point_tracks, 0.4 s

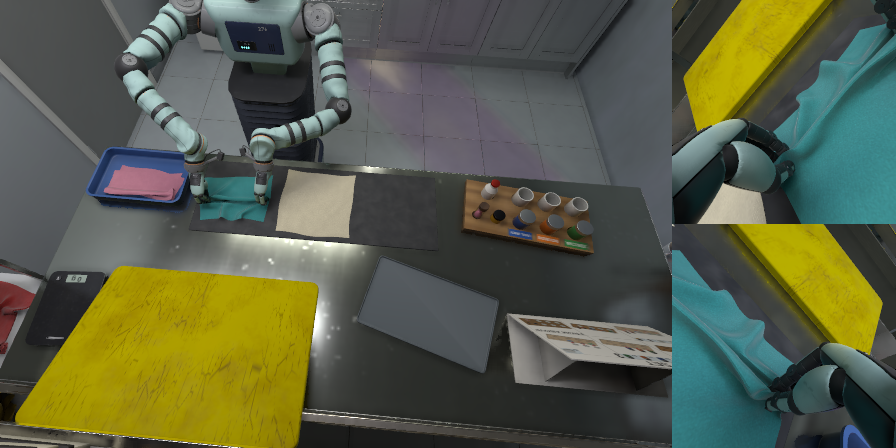R -449 -87 1186, -2 44 90, -9 89 -44, 0, tips 13 33 106, 21 41 105, 4 42 106. L -253 -93 1194, -1 44 90, 9 -90 43, 0, tips 15 -46 99, 19 -55 105, 4 -52 103. Base. Camera 1055, 1 -44 -90
0: (193.2, 178.6, 1.079)
1: (206.2, 195.5, 1.190)
2: (204.7, 200.5, 1.182)
3: (0.013, 0.033, 0.106)
4: (0.021, 0.041, 0.105)
5: (0.004, 0.042, 0.106)
10: (255.8, 177.3, 1.086)
11: (263.0, 194.0, 1.199)
12: (262.0, 198.9, 1.190)
13: (0.015, -0.046, 0.099)
14: (0.019, -0.055, 0.105)
15: (0.004, -0.052, 0.103)
base: (0.000, 0.000, 0.000)

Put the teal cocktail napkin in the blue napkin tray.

0: (193.2, 178.6, 1.079)
1: (206.2, 195.5, 1.191)
2: (204.7, 200.5, 1.182)
3: (0.015, 0.055, 0.098)
4: (0.016, 0.029, 0.100)
5: (0.004, 0.035, 0.102)
10: (255.8, 177.3, 1.086)
11: (263.3, 192.6, 1.201)
12: (261.7, 200.3, 1.188)
13: (0.013, -0.027, 0.104)
14: (0.018, -0.054, 0.105)
15: (0.004, -0.055, 0.105)
